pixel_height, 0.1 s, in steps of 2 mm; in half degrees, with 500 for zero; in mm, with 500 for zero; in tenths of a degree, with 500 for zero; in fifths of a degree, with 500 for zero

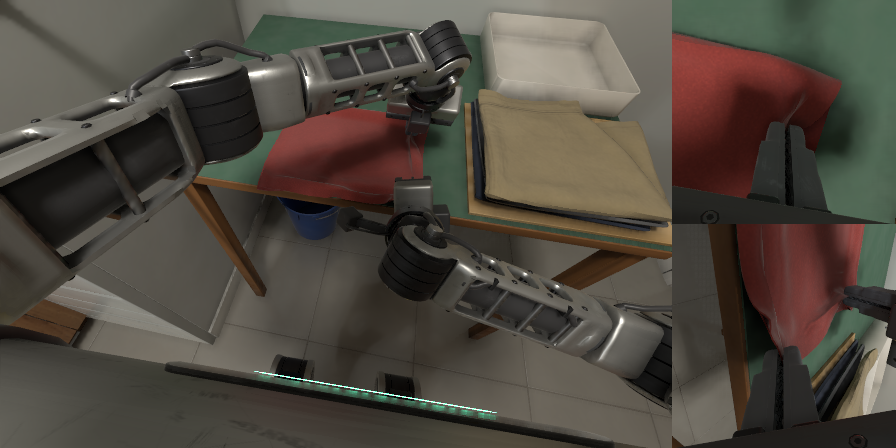R 126 396 294, 22 55 80, -11 -80 58, 3. L 151 401 468, 9 90 42, 98 0 -21, 2. Base. Head 9 58. Camera 1212, 0 85 53, 100 0 0

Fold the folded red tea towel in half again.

R410195411506491486501 L411124409500500500501 B500500500
